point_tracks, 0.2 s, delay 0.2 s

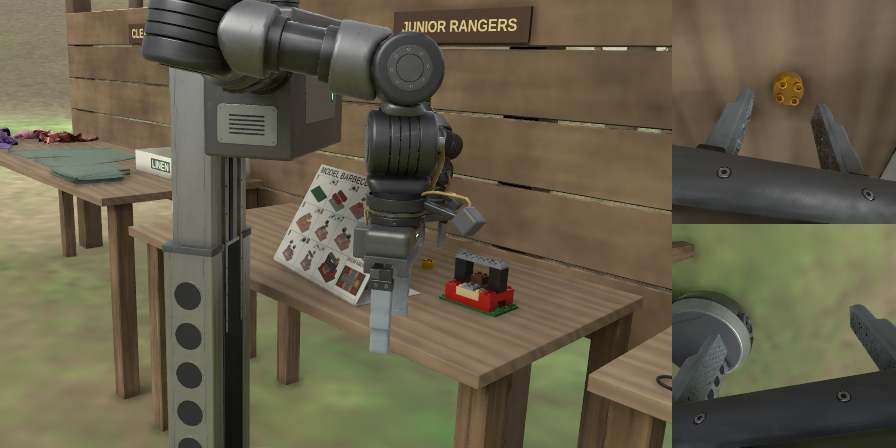R 63 114 778, -3 97 23, -26 22 -94, 110. L 261 59 1849, -3 97 23, -91 7 -40, 52. Base. Camera 541, 3 -97 -23
0: (395.1, 220.7, 0.750)
1: (399.1, 302.7, 0.839)
2: (378.1, 342.4, 0.717)
10: (432.4, 201.8, 1.821)
11: (418.3, 245.4, 1.835)
12: (440.6, 243.3, 1.864)
base: (0.000, 0.000, 0.000)

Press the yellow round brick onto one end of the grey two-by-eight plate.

0: (395.1, 220.7, 0.750)
1: (399.1, 302.7, 0.839)
2: (378.1, 342.5, 0.717)
10: (430.2, 215.5, 1.829)
11: (417.4, 258.7, 1.843)
12: (437.2, 256.6, 1.870)
